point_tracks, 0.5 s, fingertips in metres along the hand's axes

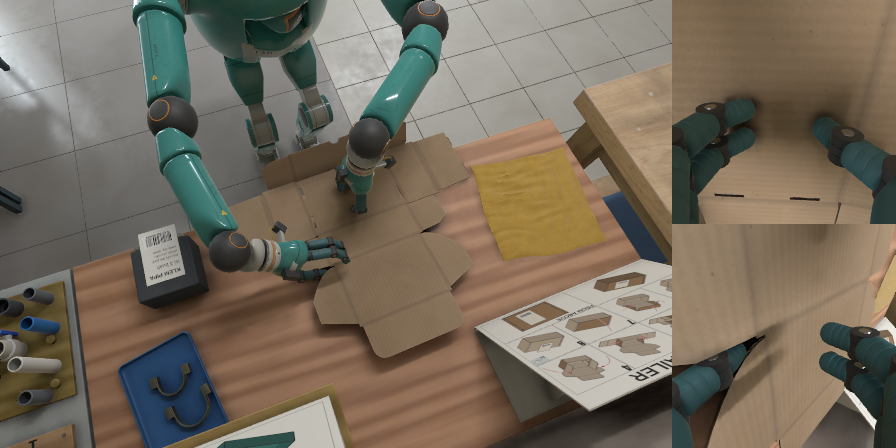R -8 85 850, 75 16 64, 59 -60 -54, 52, tips 0 -36 146, 12 33 147, -12 33 146. L 32 -63 929, -11 37 92, 33 89 -32, 40, tips 0 29 145, 12 -28 147, -12 -28 147. Base. Camera 1646, 1 -36 -93
0: (283.8, 257.4, 0.773)
1: (321.6, 272.2, 0.870)
2: (341.3, 253.6, 0.831)
3 thumb: (0.000, -0.036, 0.146)
4 index: (0.012, 0.033, 0.147)
5 middle: (-0.012, 0.033, 0.146)
10: (357.6, 169.8, 0.819)
11: (353.6, 206.9, 0.920)
12: (344.6, 184.3, 0.939)
13 thumb: (0.000, 0.029, 0.145)
14 index: (0.012, -0.028, 0.147)
15 middle: (-0.012, -0.028, 0.147)
base: (0.000, 0.000, 0.000)

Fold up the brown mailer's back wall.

0: (283.7, 257.4, 0.773)
1: (321.9, 272.0, 0.868)
2: (341.0, 254.0, 0.831)
3 thumb: (0.000, -0.033, 0.145)
10: (357.4, 172.0, 0.829)
11: (353.5, 208.3, 0.930)
12: (344.5, 185.7, 0.949)
14 index: (0.012, -0.029, 0.147)
15 middle: (-0.012, -0.029, 0.147)
